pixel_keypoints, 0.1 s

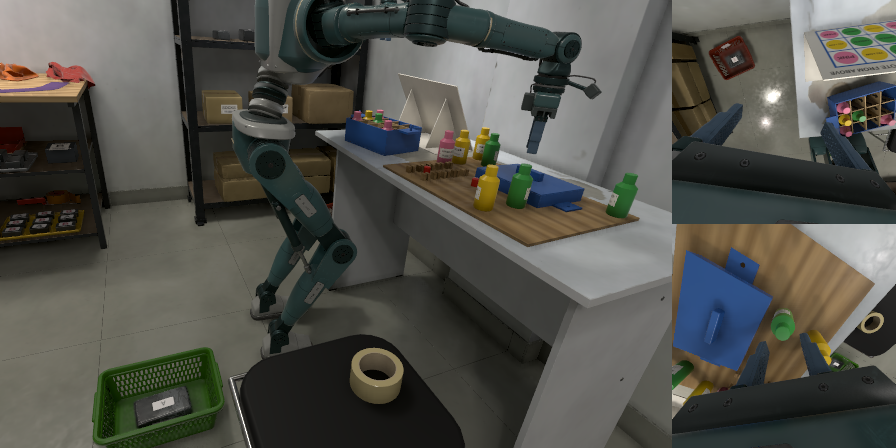R 455 -181 942, -7 90 43, -38 38 -84, 44. L 200 -756 1645, -6 90 43, 9 43 -90, 110. Base. Camera 1119, 7 -90 -43

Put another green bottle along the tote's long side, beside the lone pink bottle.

R708307505693382504693391505
